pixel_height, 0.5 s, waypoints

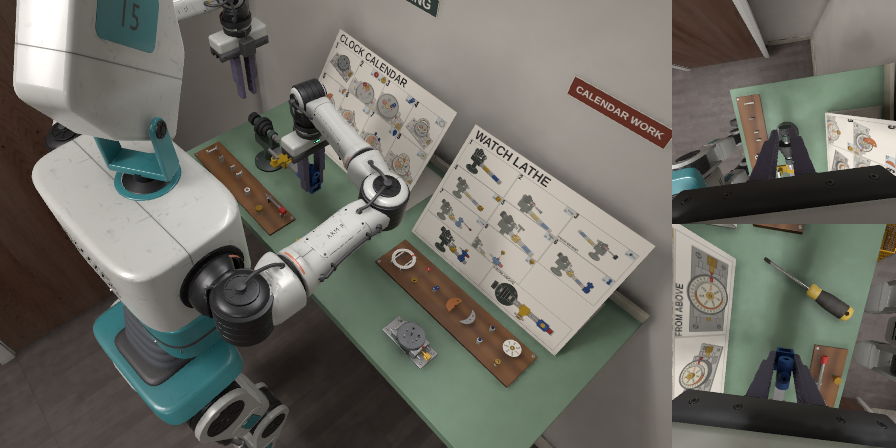R -49 926 847, 0 100 0, -77 0 -64, 30. L -214 805 1044, 0 100 0, 77 0 64, 20. Base. Camera 1003, 1 79 61, 100 -1 0

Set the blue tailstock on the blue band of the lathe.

R304173079500500500470 L246089198 B500500500
